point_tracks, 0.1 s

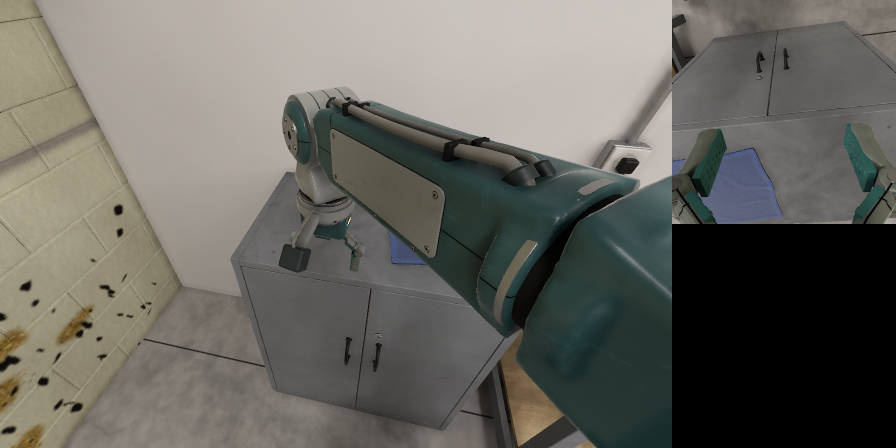R -13 55 437, 0 76 65, -96 -18 21, 70. Base. Camera 610, 1 -76 -65
0: (324.7, 192.2, 0.359)
1: (356.7, 267.5, 0.428)
2: (297.2, 254.4, 0.446)
base: (0.000, 0.000, 0.000)

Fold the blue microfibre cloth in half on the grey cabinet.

0: (328.5, 192.2, 0.357)
1: (359.6, 267.8, 0.426)
2: (299.7, 254.5, 0.444)
base: (0.003, 0.003, 0.001)
